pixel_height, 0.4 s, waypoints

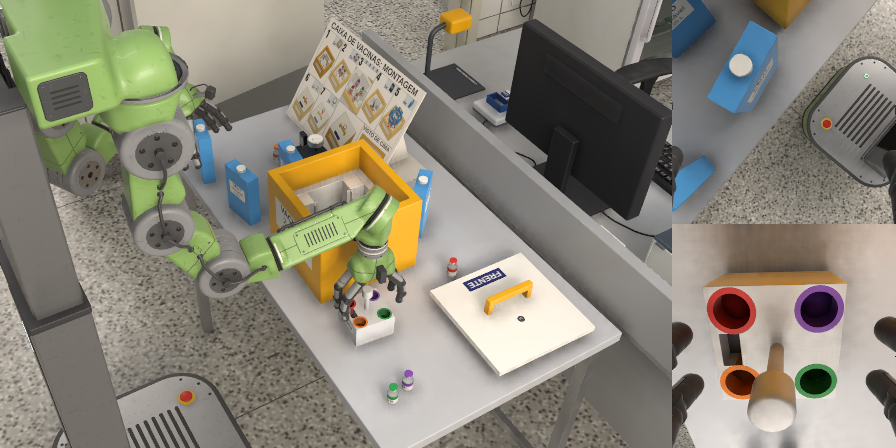R 85 1276 1134, -1 100 -1, 91 1 42, 107, tips 18 -62 146, 18 62 147, -18 62 147, -18 -62 147. L -276 1127 1463, 37 92 -15, -35 -1 -94, 126, tips 18 74 147, 18 -74 147, -18 -74 147, -18 74 147. Base. Camera 1355, 1 68 73, 100 -1 0

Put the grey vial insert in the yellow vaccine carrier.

R367300078501501500501t500499500i500501500m500501500r500499500 L205144228500500500500 B500500500
